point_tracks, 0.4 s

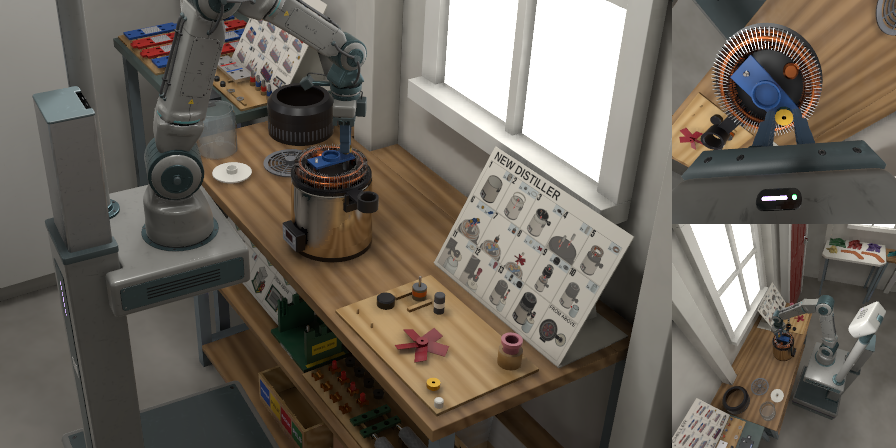R 22 -180 2319, 0 84 54, 10 -54 83, 25. Base. Camera 1363, 0 -84 -55
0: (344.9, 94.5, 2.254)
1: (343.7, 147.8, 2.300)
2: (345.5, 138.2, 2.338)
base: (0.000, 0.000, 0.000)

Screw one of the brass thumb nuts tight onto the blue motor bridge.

0: (344.8, 95.6, 2.254)
1: (338.8, 145.8, 2.312)
2: (350.3, 141.7, 2.328)
